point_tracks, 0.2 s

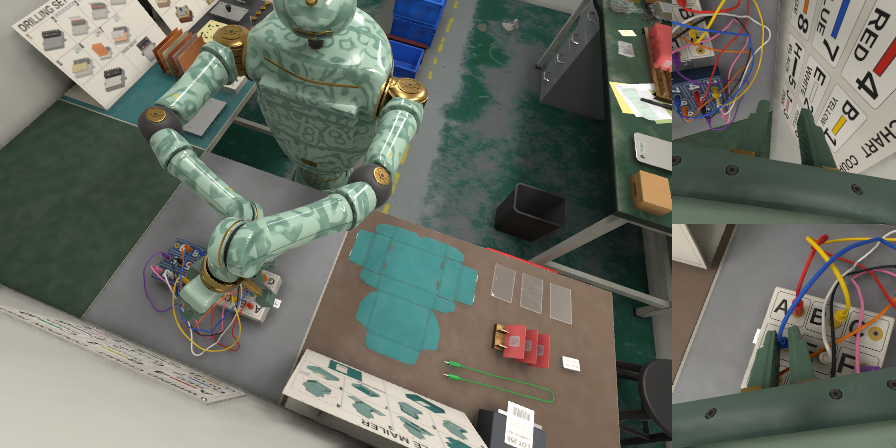R -204 170 792, 3 89 45, -98 11 -14, 11. L -258 154 573, -57 58 59, -37 45 -81, 30. Base. Camera 875, 6 -45 -89
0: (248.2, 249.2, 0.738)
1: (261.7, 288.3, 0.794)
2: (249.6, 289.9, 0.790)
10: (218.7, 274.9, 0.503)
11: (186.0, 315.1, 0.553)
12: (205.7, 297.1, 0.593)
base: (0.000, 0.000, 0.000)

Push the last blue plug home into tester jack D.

0: (248.3, 248.8, 0.737)
1: (259.7, 288.3, 0.792)
2: (251.8, 289.4, 0.789)
10: (218.9, 274.5, 0.503)
11: (186.1, 314.8, 0.553)
12: (205.8, 296.9, 0.593)
